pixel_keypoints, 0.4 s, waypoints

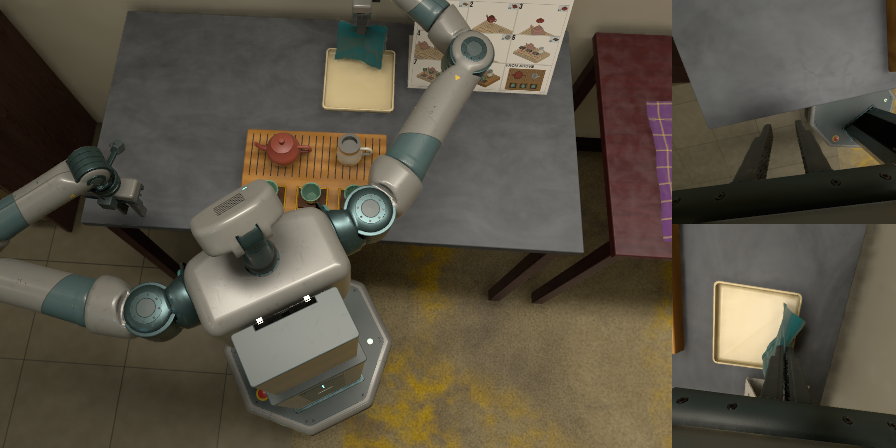R 70 -536 1562, 2 32 95, 6 -95 32, 4. L -511 -35 1439, 2 32 95, 99 13 -7, 36. Base. Camera 2264, -2 -32 -95

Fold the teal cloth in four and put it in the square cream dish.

R525202528523247527524240525 L280451500 B500500500
